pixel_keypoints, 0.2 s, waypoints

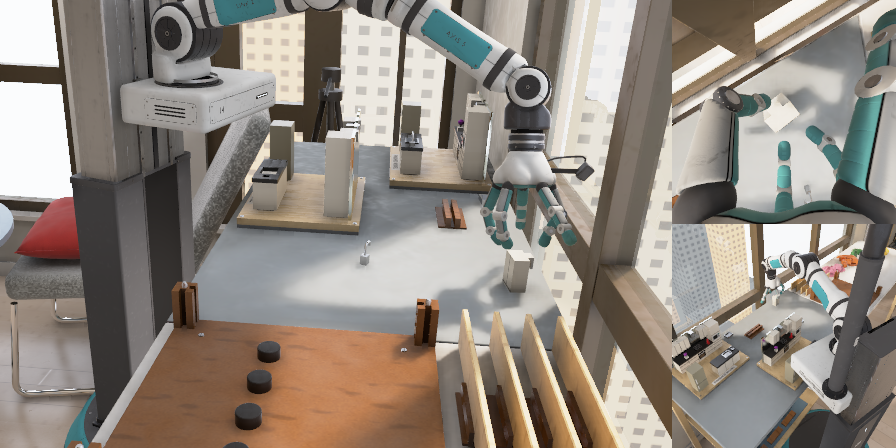R 317 25 1152, -2 99 11, -100 -1 -7, 60, tips 0 -38 147, 113 -36 129, 22 31 147, -22 31 146, -112 -36 130. Base. Camera 518, 4 -93 -37

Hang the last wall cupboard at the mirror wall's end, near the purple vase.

R686422503703528503660527504t500500501i500500500m500499499r500500500l498499498 B500500500
